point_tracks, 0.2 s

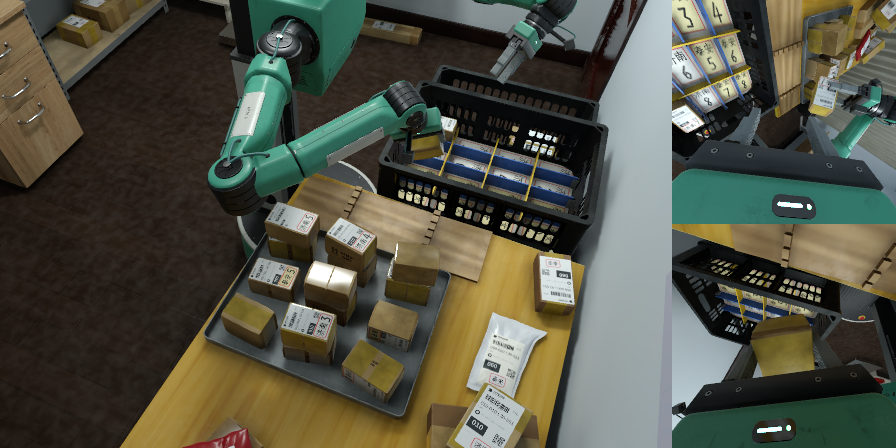R 211 -198 1280, 35 21 91, -94 14 32, 73. L 409 -374 1344, -56 77 31, -49 0 -87, 68. Base. Camera 1916, 0 -61 -79
0: (412.5, 120.2, 1.171)
1: (443.0, 135.9, 1.265)
2: (404.3, 143.4, 1.295)
10: (531.0, 31.2, 1.307)
11: (494.8, 69.0, 1.305)
12: (502.5, 77.7, 1.382)
base: (0.000, 0.000, 0.000)

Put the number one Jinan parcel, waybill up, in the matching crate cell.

0: (433.2, 112.3, 1.185)
1: (462.2, 120.7, 1.279)
2: (427.4, 137.0, 1.308)
10: (530.8, 31.0, 1.308)
11: (494.7, 68.8, 1.306)
12: (502.4, 77.5, 1.383)
